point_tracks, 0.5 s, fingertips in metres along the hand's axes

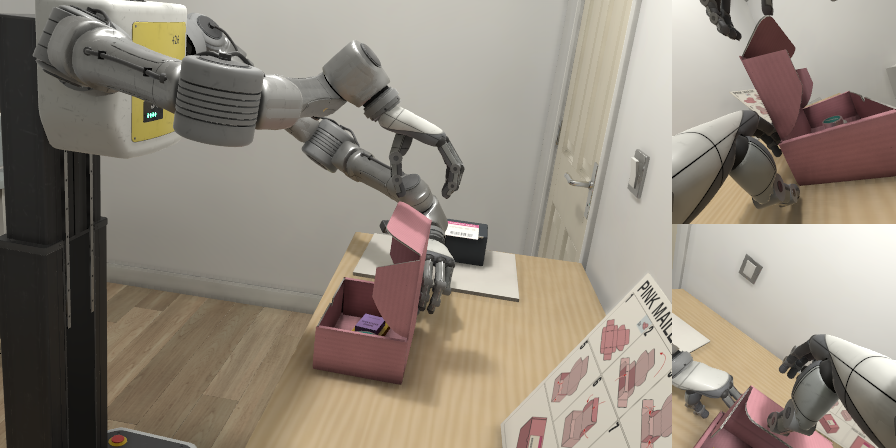R 150 -61 1191, 5 96 27, 98 0 -18, 60, tips 12 13 134, 25 88 135, 7 89 135, -11 89 131. L 159 154 1304, -21 94 -26, -24 21 95, 50, tips 13 -18 134, 25 -84 135, 7 -84 135, -11 -44 71. Base. Camera 559, 9 -95 -30
0: (421.4, 117.1, 1.159)
1: (399.4, 187.7, 1.198)
2: (446.2, 187.1, 1.183)
3 thumb: (0.012, 0.013, 0.134)
4 index: (0.025, 0.088, 0.135)
5 middle: (0.007, 0.089, 0.135)
6 ring: (-0.011, 0.089, 0.131)
10: (430.8, 244.2, 1.335)
11: (413.2, 306.8, 1.337)
12: (426.6, 303.2, 1.271)
13 thumb: (0.013, -0.018, 0.134)
14 index: (0.025, -0.084, 0.135)
15 middle: (0.007, -0.084, 0.135)
16 ring: (-0.011, -0.044, 0.071)
base: (0.000, 0.000, 0.000)

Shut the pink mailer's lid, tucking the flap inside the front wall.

0: (445.0, 126.1, 1.157)
1: (409.8, 191.5, 1.197)
2: (456.0, 199.1, 1.187)
10: (430.8, 244.0, 1.335)
11: (413.2, 306.6, 1.337)
12: (426.6, 303.1, 1.271)
14 index: (0.026, -0.083, 0.135)
